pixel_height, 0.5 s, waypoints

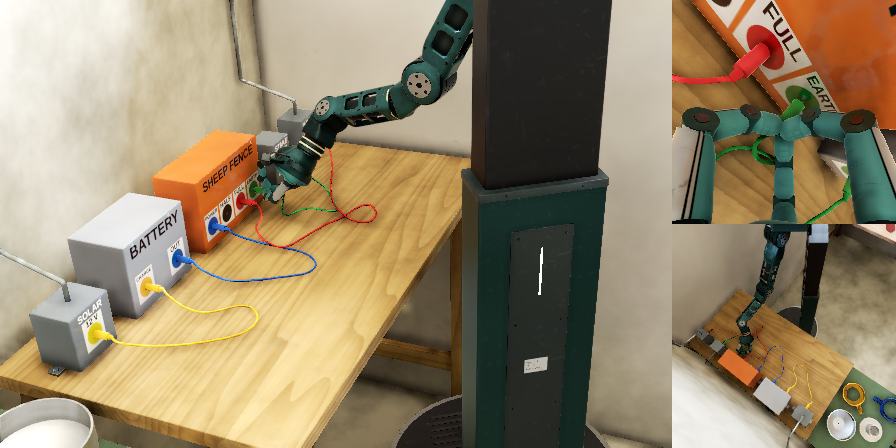R -221 931 1847, -68 67 30, 11 -31 94, 2, tips 0 -11 137, 4 3 133, -10 6 137. Base. Camera 983, -3 49 87, 100 6 0

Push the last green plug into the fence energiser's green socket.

R258187056500500500498t500508495i494497496m512493491 B500500501
